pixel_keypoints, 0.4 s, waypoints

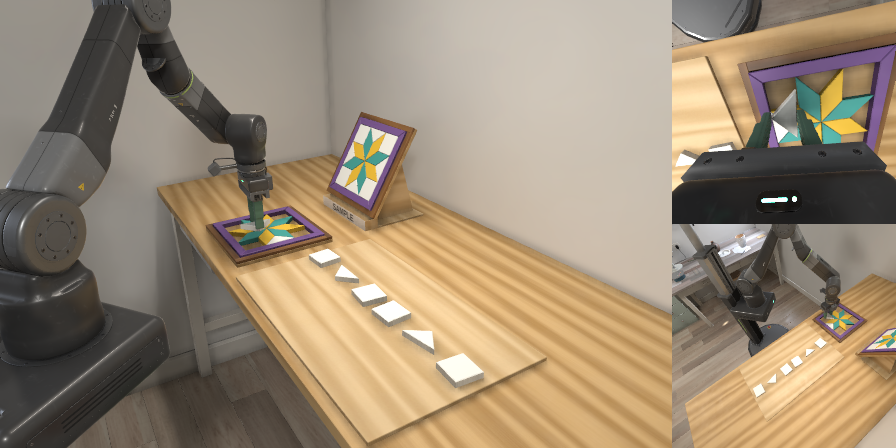R -196 -9 1291, 3 92 39, -41 -35 84, 37. Base. Camera 584, -4 -92 -40

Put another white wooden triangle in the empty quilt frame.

R415409575422478577416469568 B500500500
